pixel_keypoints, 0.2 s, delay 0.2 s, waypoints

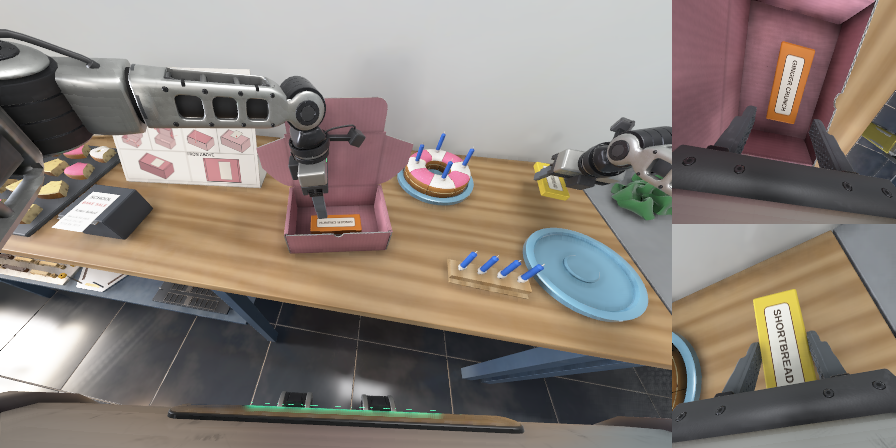R 568 -118 595, 20 6 98, 94 28 -21, 56. L -31 -52 505, 10 61 79, 4 79 -62, 67. Base. Head 2 52. Camera 477, 0 -62 -79

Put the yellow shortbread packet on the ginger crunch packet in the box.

R735414451674434454700435477 L402393498437478487442440482 B500500500
